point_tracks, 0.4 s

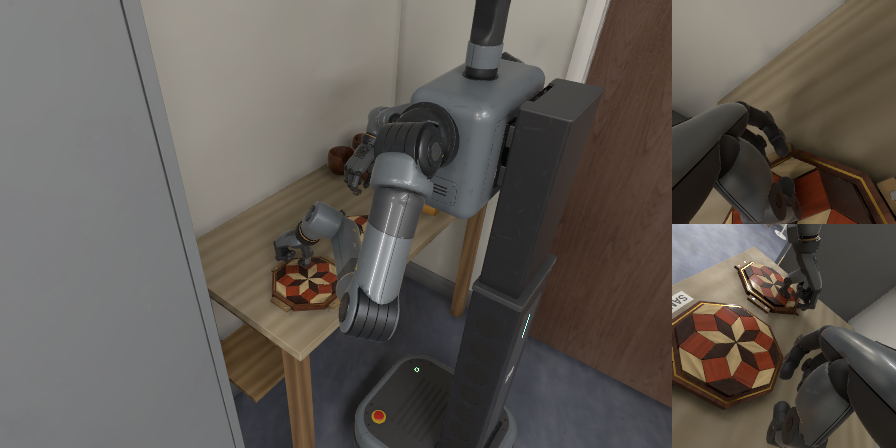R 77 -102 1443, 1 81 59, -69 43 -58, 13, tips 17 26 108, 26 67 109, 6 44 75, -13 40 67. L -113 104 1288, 0 80 59, 85 31 -42, 12, tips 17 -26 108, 26 -66 109, 6 -43 74, -13 -40 67. Base. Camera 868, -1 -80 -59
0: (361.3, 154.3, 1.372)
1: (363.8, 187.4, 1.452)
2: (356.6, 191.6, 1.433)
3: (0.017, 0.026, 0.108)
4: (0.026, 0.067, 0.109)
5: (0.006, 0.044, 0.075)
6: (-0.013, 0.040, 0.067)
10: (291.2, 225.8, 1.216)
11: (298.4, 263.2, 1.281)
12: (288.8, 259.1, 1.295)
13: (0.017, -0.026, 0.108)
14: (0.026, -0.066, 0.109)
15: (0.006, -0.043, 0.074)
16: (-0.013, -0.040, 0.067)
base: (0.000, 0.000, 0.000)

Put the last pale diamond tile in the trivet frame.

0: (361.3, 154.3, 1.372)
1: (363.9, 187.5, 1.453)
2: (356.7, 191.6, 1.434)
4: (0.025, 0.066, 0.109)
6: (-0.013, 0.040, 0.066)
10: (284.7, 207.6, 1.189)
11: (294.3, 248.1, 1.249)
12: (280.8, 241.4, 1.271)
13: (0.017, -0.016, 0.109)
14: (0.027, -0.077, 0.109)
15: (0.006, -0.044, 0.074)
